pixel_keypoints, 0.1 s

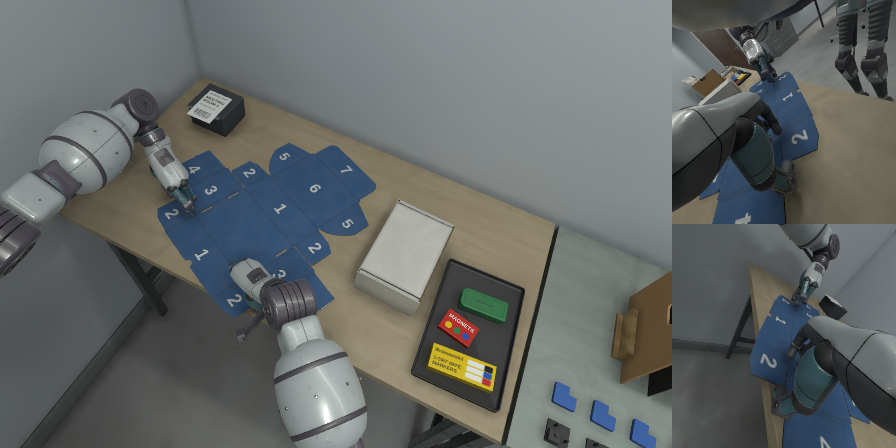R -203 166 1038, -16 45 88, -54 -79 30, 33, tips 23 21 139, 24 95 140, 9 54 93. L -408 -57 1162, 2 62 78, -70 -55 46, 33, tips 23 -21 139, 24 -95 140, 8 -54 93. Base. Camera 987, 8 -54 -84

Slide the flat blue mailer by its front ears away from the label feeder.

R411576509418617507406586509t500500500i500500500m500500499 L333422503340461504353480501t500500500i500499500m500499500 B500500500
